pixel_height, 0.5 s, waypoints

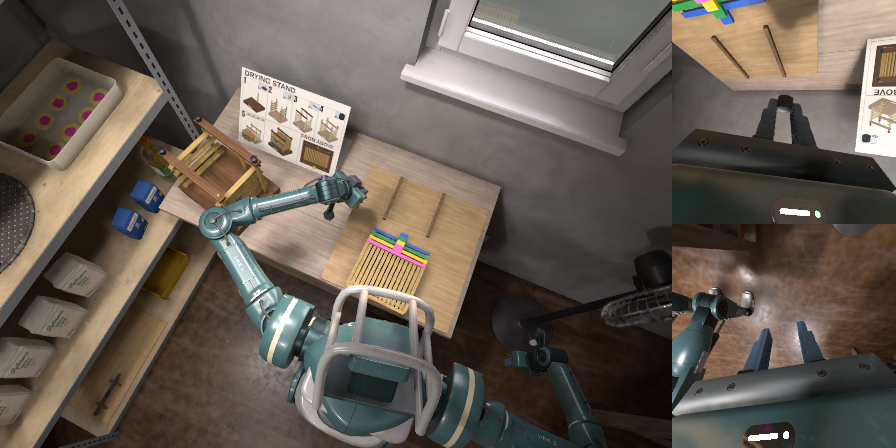R 596 1372 26, -11 99 -4, 99 10 -10, 36. L 81 1100 536, 49 77 41, -65 1 76, 20. Base. Camera 1850, 0 93 36, 100 0 0

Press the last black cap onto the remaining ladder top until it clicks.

R513362478 L296178808502464499480 B500500500
